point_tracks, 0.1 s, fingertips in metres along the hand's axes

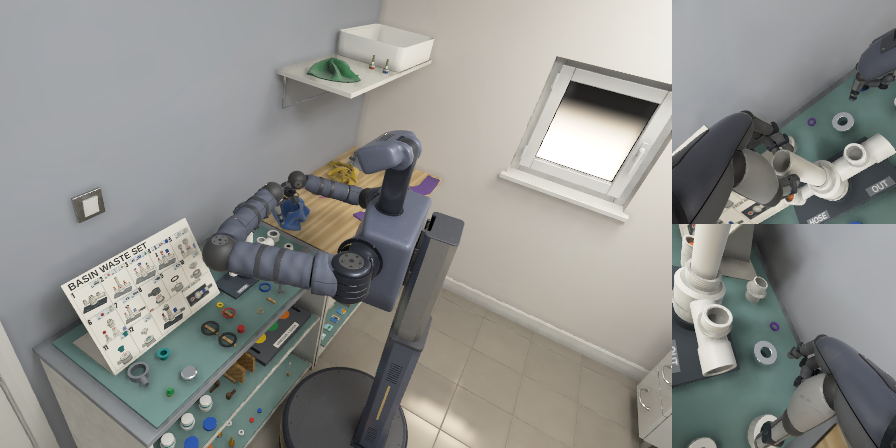R -278 -4 1682, -15 81 57, -97 0 -25, 71, tips 15 -12 123, 15 106 124, 6 43 76, -10 40 66, -21 39 60. L -307 10 1461, -14 80 59, 84 42 -36, 25, tips 15 -26 124, 23 -67 125, 6 -66 125, -10 -42 56, -22 -41 51. Base. Camera 1131, 14 -81 -57
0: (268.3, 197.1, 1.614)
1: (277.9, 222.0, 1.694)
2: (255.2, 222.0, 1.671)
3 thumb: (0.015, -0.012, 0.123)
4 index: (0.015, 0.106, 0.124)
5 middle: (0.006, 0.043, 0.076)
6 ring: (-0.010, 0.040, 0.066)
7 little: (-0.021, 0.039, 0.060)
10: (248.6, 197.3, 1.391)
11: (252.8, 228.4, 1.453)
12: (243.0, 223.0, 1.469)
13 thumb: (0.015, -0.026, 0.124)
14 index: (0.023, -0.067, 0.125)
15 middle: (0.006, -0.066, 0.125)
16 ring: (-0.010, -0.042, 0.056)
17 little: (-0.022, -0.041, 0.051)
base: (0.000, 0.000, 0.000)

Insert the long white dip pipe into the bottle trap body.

0: (268.3, 197.1, 1.614)
1: (275.6, 222.0, 1.691)
2: (257.6, 222.0, 1.673)
3 thumb: (0.015, 0.004, 0.124)
4 index: (0.015, 0.095, 0.126)
5 middle: (0.006, 0.044, 0.074)
10: (248.5, 200.6, 1.399)
11: (251.0, 230.5, 1.463)
12: (244.5, 226.9, 1.474)
13 thumb: (0.016, -0.036, 0.121)
14 index: (0.023, -0.062, 0.124)
15 middle: (0.006, -0.061, 0.124)
16 ring: (-0.011, -0.042, 0.056)
17 little: (-0.021, -0.041, 0.052)
